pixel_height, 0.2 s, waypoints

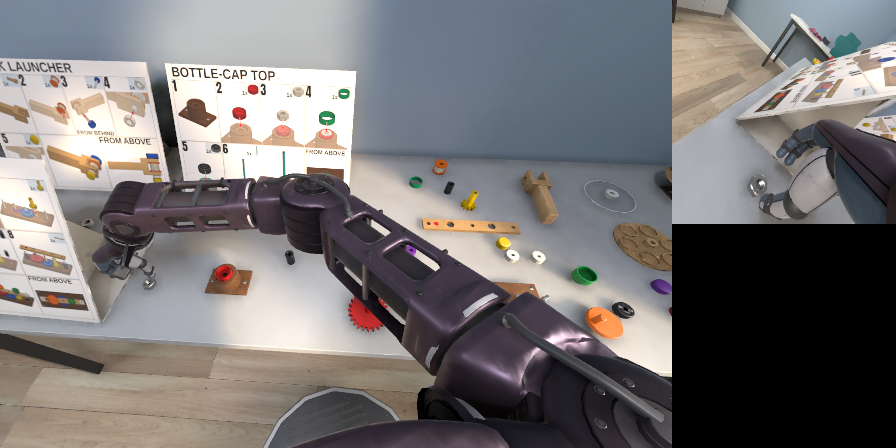R -383 469 247, 0 100 0, -100 0 5, 42, tips 13 12 105, 20 67 106, 5 66 106, -8 34 55, -18 33 50. Base. Head -16 52. Camera 520, 0 79 62, 100 0 0

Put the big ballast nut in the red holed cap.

R138273043500516500499t500500500i500500500l500500500 B500500500
